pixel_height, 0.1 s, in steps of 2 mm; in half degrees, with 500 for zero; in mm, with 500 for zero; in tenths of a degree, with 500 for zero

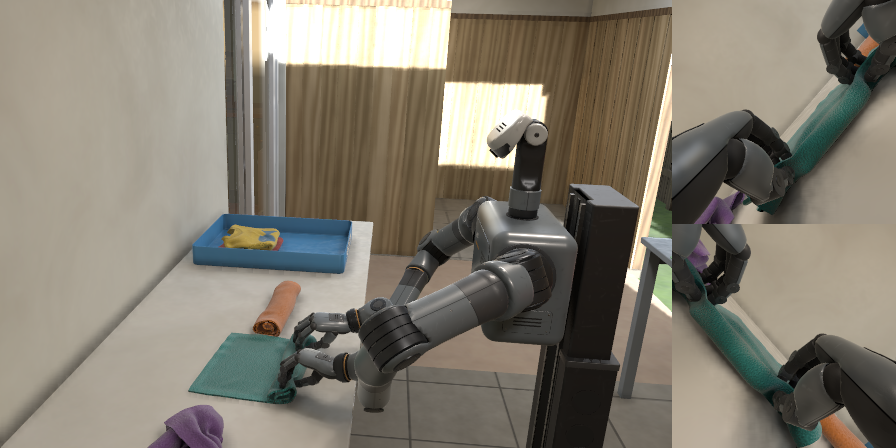R -60 782 1380, -60 79 9, -80 -58 -16, 5, tips 19 42 120, 25 63 124, 6 64 124, -14 60 121. L -80 780 1211, -60 80 9, 72 58 -38, 2, tips 18 -43 120, 25 -61 124, 6 -62 125, -14 -58 122. Base. Camera 1605, 1 30 95, 100 -3 0

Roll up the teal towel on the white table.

R307346412499501489495t502522490i499482494m500489496r500499500 L295382413498500488498t503478489i499518493m500510496r500502499 B500500500
